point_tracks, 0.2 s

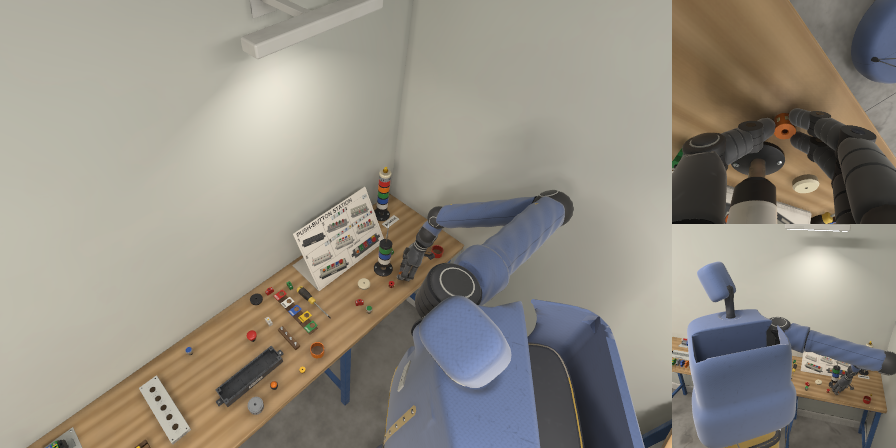R 301 221 1887, -29 69 67, -8 68 -73, 16, tips 0 -22 176, 15 15 177, -15 19 178. Base. Camera 2386, -1 -66 -75
0: (412.9, 255.0, 1.807)
1: (401.7, 268.9, 1.900)
2: (402.0, 275.1, 1.874)
3: (0.000, -0.022, 0.176)
4: (0.015, 0.015, 0.177)
5: (-0.015, 0.019, 0.178)
base: (0.000, 0.000, 0.000)

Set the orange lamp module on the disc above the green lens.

0: (412.9, 255.0, 1.806)
1: (401.8, 270.0, 1.894)
2: (401.9, 273.6, 1.879)
3: (0.000, -0.017, 0.174)
4: (0.015, 0.010, 0.176)
5: (-0.015, 0.014, 0.176)
